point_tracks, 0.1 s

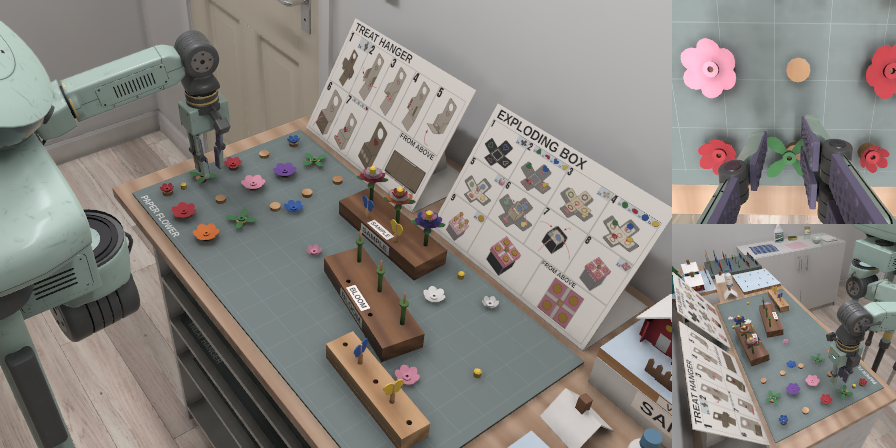R -258 -126 1519, 0 77 64, -81 38 -45, 27. Base. Camera 955, 1 -76 -65
0: (203.1, 111.6, 1.442)
1: (219.7, 158.0, 1.529)
2: (199.4, 165.8, 1.508)
base: (0.000, 0.000, 0.000)

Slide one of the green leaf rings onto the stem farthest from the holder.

0: (195.7, 110.1, 1.464)
1: (212.3, 155.8, 1.553)
2: (192.3, 163.4, 1.531)
